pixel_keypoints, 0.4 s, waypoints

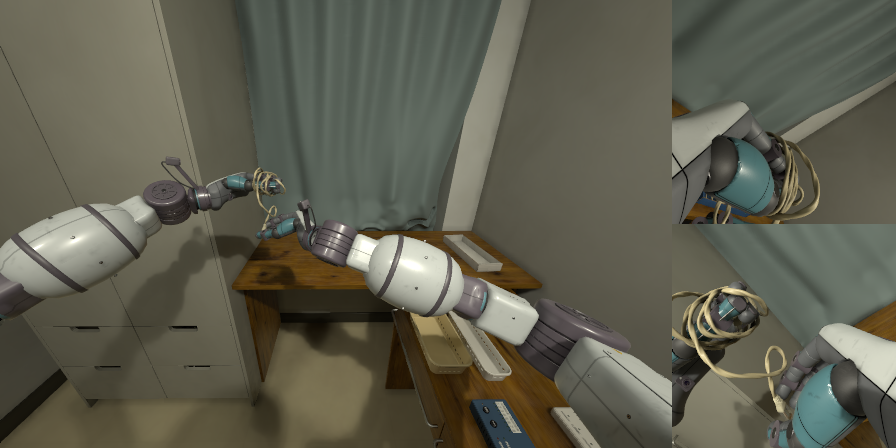R -197 19 636, -94 19 27, 17 -41 90, 25, tips 22 35 153, 30 81 154, 6 80 154. L -170 -108 618, 100 3 -8, -9 39 -92, 0, tips 22 -53 153, 32 -65 156, 7 -55 151. Base. Head 0 23. Camera 769, 0 -92 -39

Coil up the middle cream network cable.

R468496500427513509432504492t500506500i500492500m500492500 L397439500436443494439439506t503472487i497524490m500504498 B500500500 E500499
